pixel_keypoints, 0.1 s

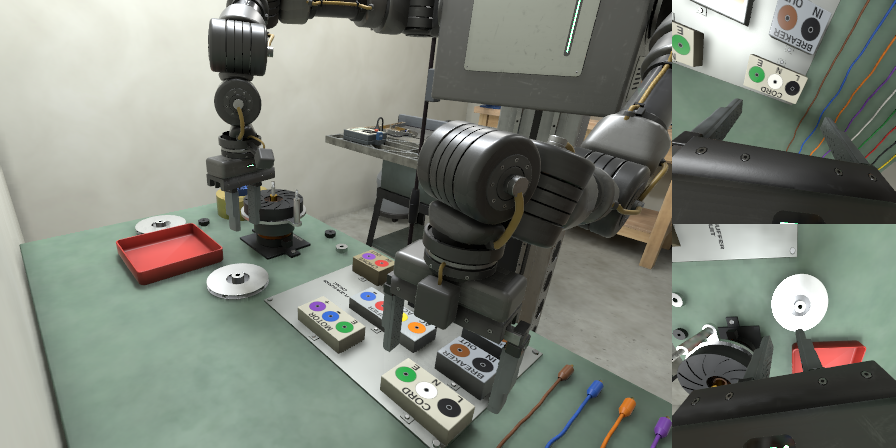R -166 -7 716, -4 92 40, -63 29 -72, 33. L 108 146 410, -3 92 40, 74 29 -60, 110. Base. Camera 1253, 3 -92 -40

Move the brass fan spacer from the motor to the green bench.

R415358537429449534407459536 L621556501665759501551664501 B500500500
